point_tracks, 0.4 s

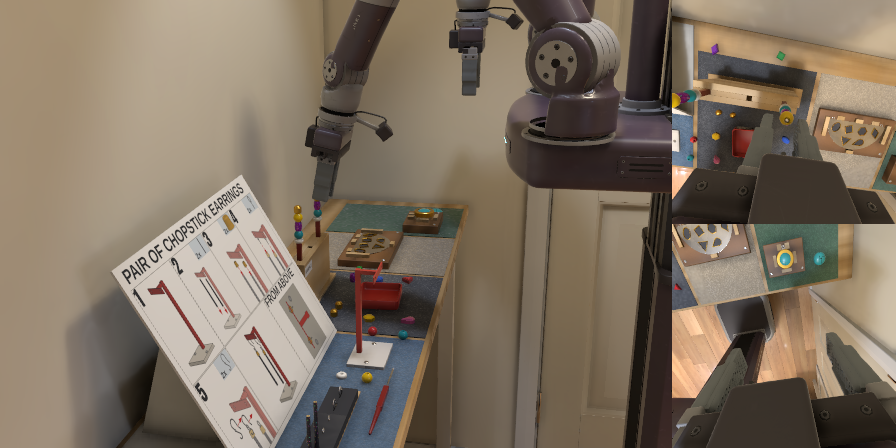R 283 -290 1686, 3 95 32, 23 -32 92, 94. L -23 -60 1468, -18 92 36, 25 -31 92, 26. Base. Camera 1389, -2 -95 -31
0: (471.5, 25.9, 1.648)
1: (468.0, 89.0, 1.634)
2: (472.1, 80.5, 1.739)
10: (334.0, 127.1, 1.425)
11: (325.7, 186.7, 1.489)
12: (319.1, 193.7, 1.447)
base: (0.000, 0.000, 0.000)

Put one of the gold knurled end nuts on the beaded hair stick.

0: (472.0, 25.7, 1.648)
1: (468.4, 88.9, 1.634)
2: (472.6, 80.3, 1.739)
10: (341.9, 126.3, 1.379)
11: (339.4, 188.6, 1.445)
12: (331.8, 197.1, 1.395)
